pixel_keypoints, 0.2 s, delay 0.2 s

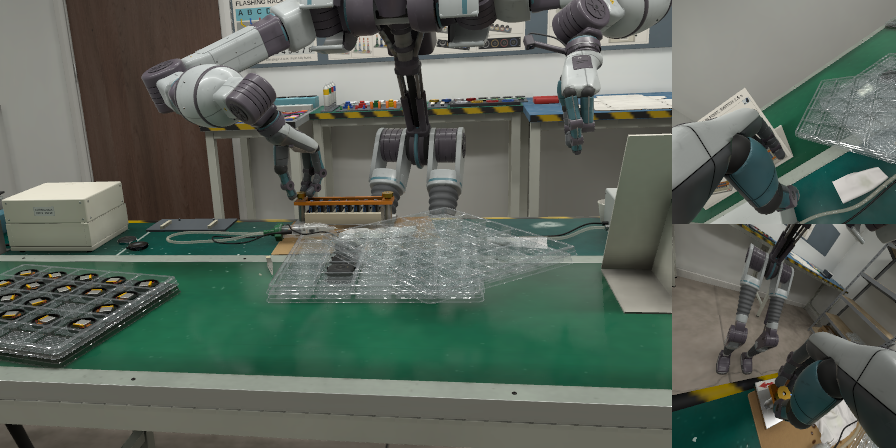R -85 -78 1599, 6 96 27, 81 -20 55, 18, tips 21 39 153, 34 77 155, 9 78 155. L 453 -158 1318, 6 96 26, 18 -27 95, 30, tips 22 -23 153, 22 -93 155, 9 -54 92. Base. Camera 441, -6 -96 -27

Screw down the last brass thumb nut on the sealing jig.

R459371501458448505468447496t500503499i500498500m500497499 L737279500733372502737378498t500500500i500500500m500500500 B500500500
